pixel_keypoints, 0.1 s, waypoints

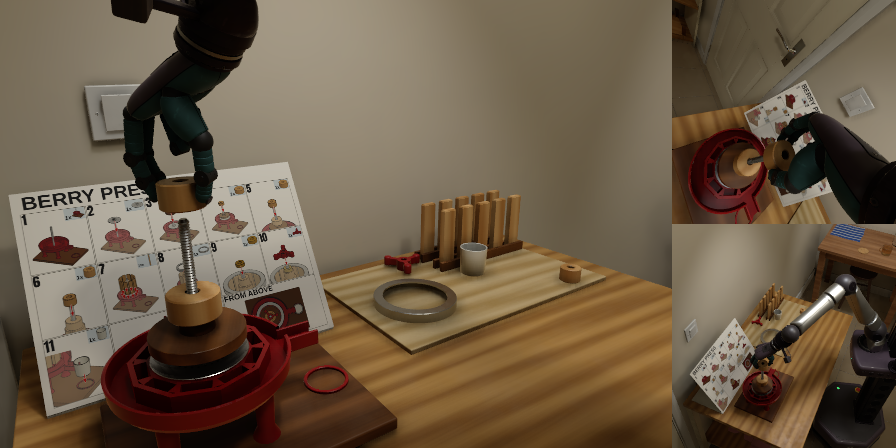R -158 -37 481, 8 92 39, -90 -11 43, 41, tips 16 17 124, 24 73 125, 6 73 125, -10 43 56, -22 42 51. Base. Camera 402, -3 -96 -29

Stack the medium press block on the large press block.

R319310518364492523330484509t499512498i499495499m500495498r500499500l501499501 B500500500
